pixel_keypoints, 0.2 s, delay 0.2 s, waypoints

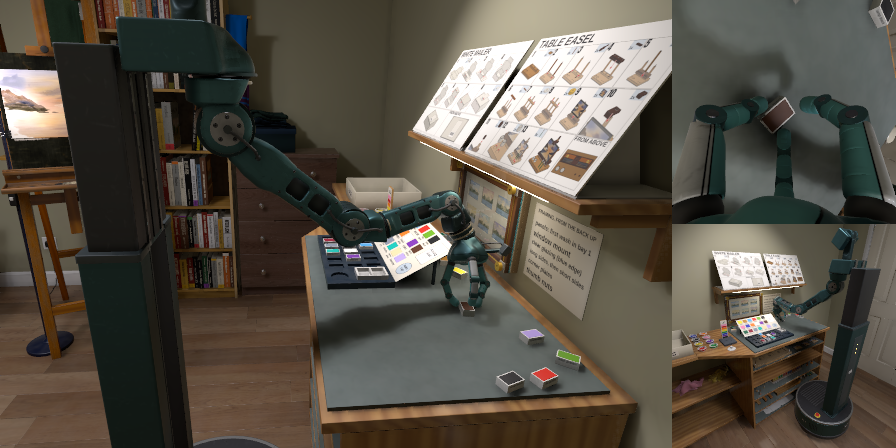R 322 186 1025, -5 97 -24, -88 -16 -45, 43, tips 0 -30 153, 25 15 153, -26 15 153. Base. Camera 1361, 3 -95 -32

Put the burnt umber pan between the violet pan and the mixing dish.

R629545495639619495621617496t500500500i500500500m500500500 B501500500
